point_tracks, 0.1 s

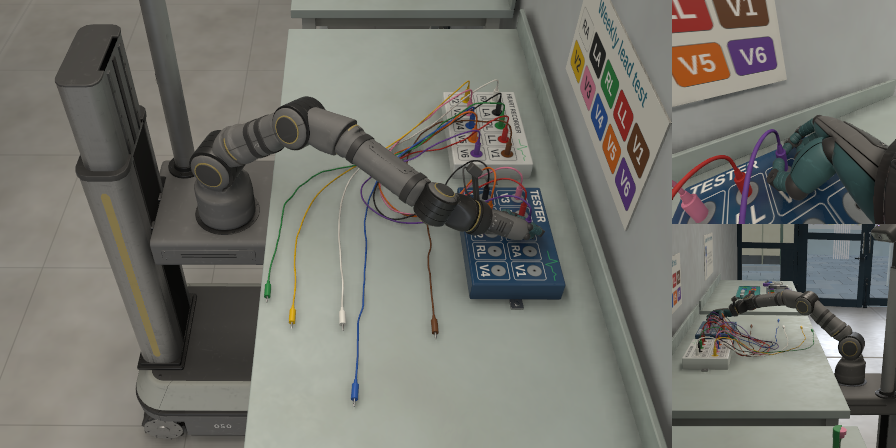R 370 0 1382, 60 -2 80, 71 48 -51, 2, tips 16 28 90, 15 49 91, 5 38 53. Base. Camera 1917, -1 -69 -72
0: (502.6, 224.8, 1.286)
1: (523.4, 220.4, 1.388)
2: (533.3, 226.0, 1.377)
3: (0.016, 0.028, 0.090)
4: (0.015, 0.049, 0.091)
5: (0.005, 0.038, 0.053)
base: (0.000, 0.000, 0.000)

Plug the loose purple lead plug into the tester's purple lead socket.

0: (502.3, 227.9, 1.293)
1: (523.3, 223.5, 1.395)
2: (532.1, 228.5, 1.385)
3: (0.018, 0.050, 0.076)
4: (0.020, 0.029, 0.077)
5: (0.005, 0.038, 0.054)
